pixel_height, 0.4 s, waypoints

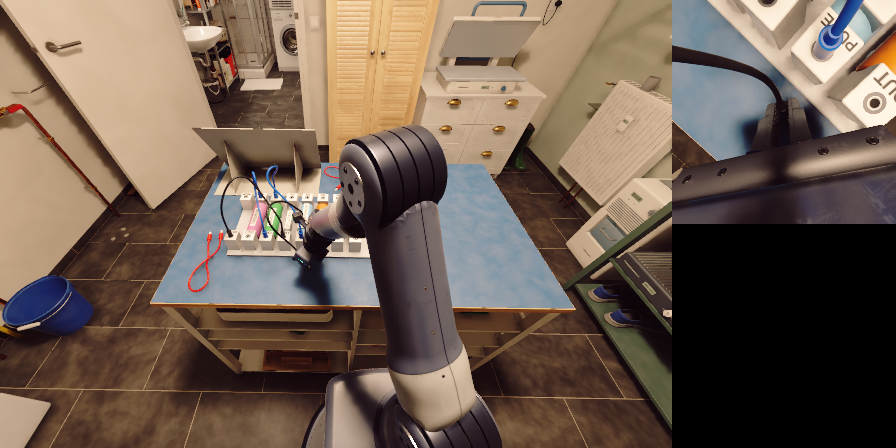R -94 659 454, -30 93 20, 52 -1 85, 13. Base. Camera 692, 0 74 68, 100 0 0

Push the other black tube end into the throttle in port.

R304258037500500500487 B500500500
